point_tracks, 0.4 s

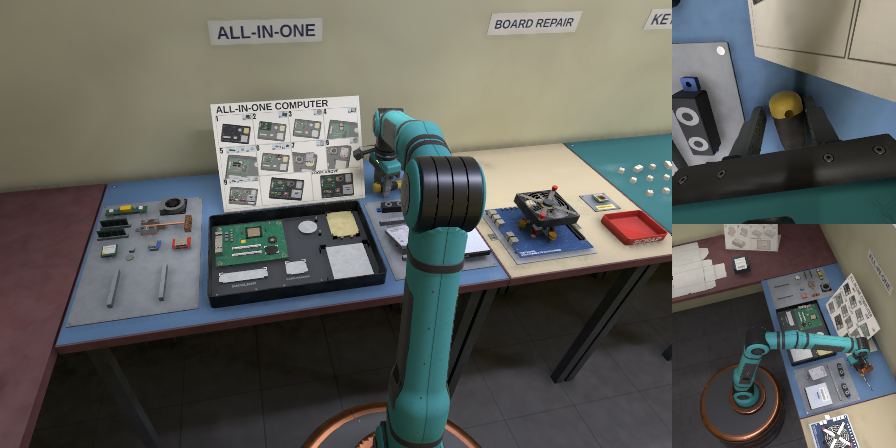R 141 -108 1326, -3 76 65, -40 -61 69, 46. Camera 786, 3 -76 -65
0: (384.6, 154.9, 1.248)
1: (385.5, 194.2, 1.303)
2: (375.6, 182.5, 1.349)

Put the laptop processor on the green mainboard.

0: (385.0, 150.5, 1.239)
1: (385.9, 190.3, 1.294)
2: (375.9, 178.7, 1.340)
